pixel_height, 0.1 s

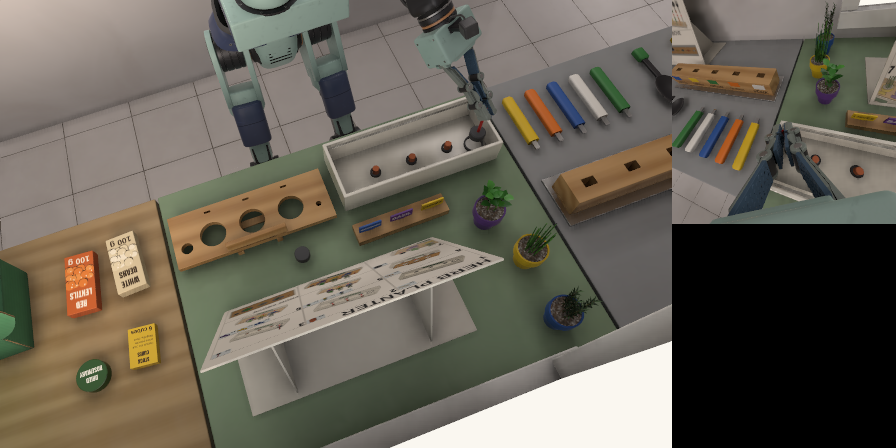R 238 766 580, 51 71 -49, -68 -1 -73, 4. Base. Camera 891, -5 91 41, 100 5 0

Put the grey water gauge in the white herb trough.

R482110116500500500496 B500500500
